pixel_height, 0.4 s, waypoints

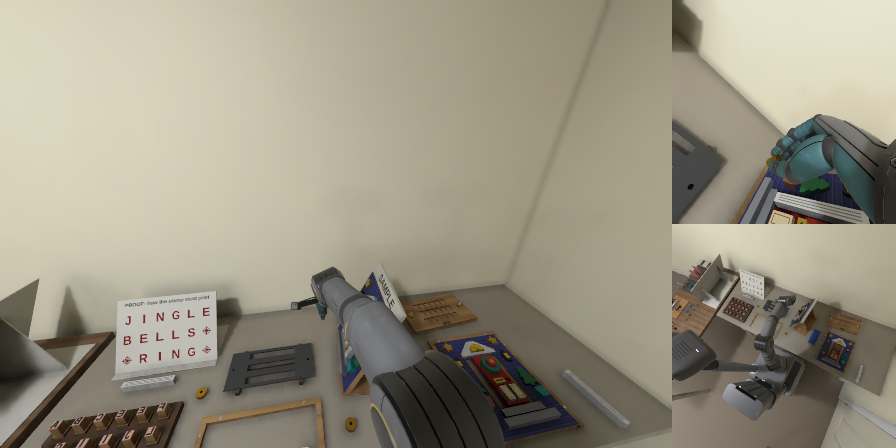R -39 504 506, 0 100 0, -9 0 100, 3, tips 13 31 104, 20 46 105, 5 47 105. Base. Camera 643, 0 39 92, 100 0 0

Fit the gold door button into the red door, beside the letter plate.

R328335219496471501497t500510497i498494498m499493497 B500500500
